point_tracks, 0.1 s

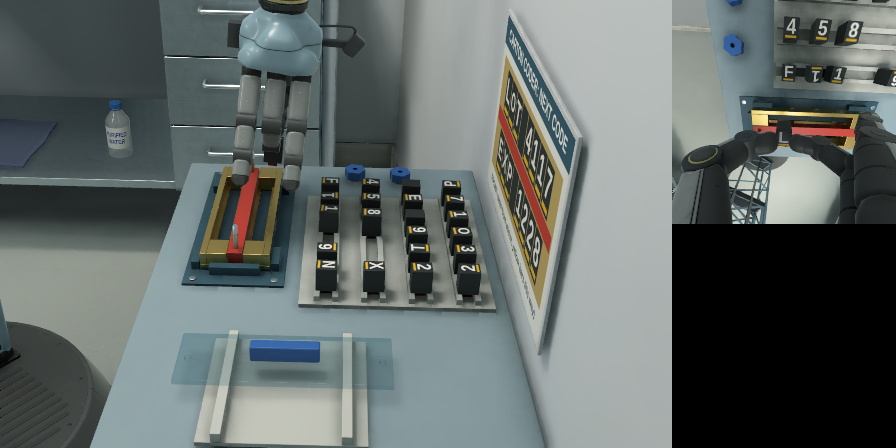R -81 -110 1088, -11 86 50, -2 51 -86, 12, tips 0 -19 158, 30 104 173, 0 17 160, -30 109 170. Base. Camera 572, 2 -85 -52
0: (279.1, 50.3, 1.028)
1: (273.6, 133.6, 1.102)
2: (271.5, 143.9, 1.075)
3: (0.000, -0.019, 0.158)
4: (0.030, 0.104, 0.173)
5: (0.000, 0.017, 0.160)
6: (-0.030, 0.109, 0.170)
base: (0.000, 0.000, 0.000)

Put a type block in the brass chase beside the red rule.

0: (274.4, 56.7, 1.047)
1: (267.7, 139.7, 1.117)
2: (266.5, 146.1, 1.099)
3: (0.000, -0.015, 0.156)
4: (0.030, 0.108, 0.169)
5: (0.000, 0.009, 0.156)
6: (-0.030, 0.108, 0.170)
